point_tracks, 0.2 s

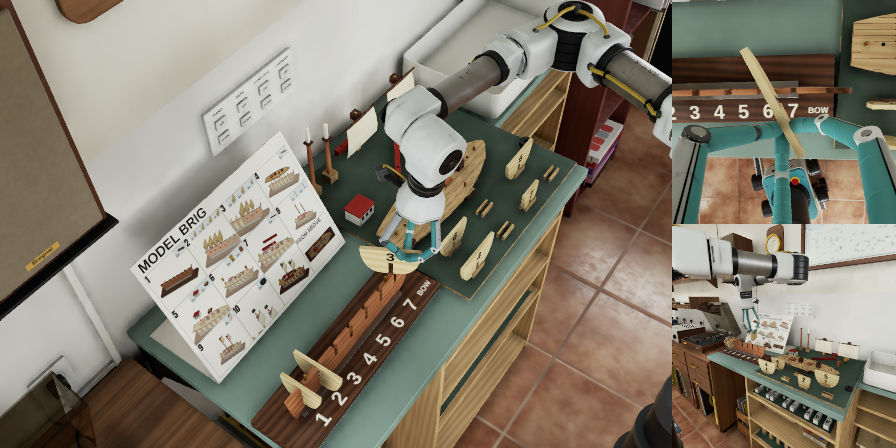R 130 56 1371, -7 59 80, 92 -27 28, 3, tips 0 -7 198, 10 6 200, -5 0 198. Base. Camera 2112, -6 -64 -76
0: (415.9, 214.3, 1.275)
1: (399.9, 255.3, 1.368)
2: (411.0, 251.8, 1.374)
3: (0.000, -0.007, 0.198)
4: (0.010, 0.006, 0.200)
5: (-0.005, 0.000, 0.198)
base: (0.000, 0.000, 0.000)

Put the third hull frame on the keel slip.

0: (389.0, 242.7, 1.242)
1: (374.0, 280.1, 1.339)
2: (387.4, 278.1, 1.343)
3: (0.000, 0.004, 0.194)
4: (-0.009, -0.006, 0.191)
5: (0.011, -0.006, 0.191)
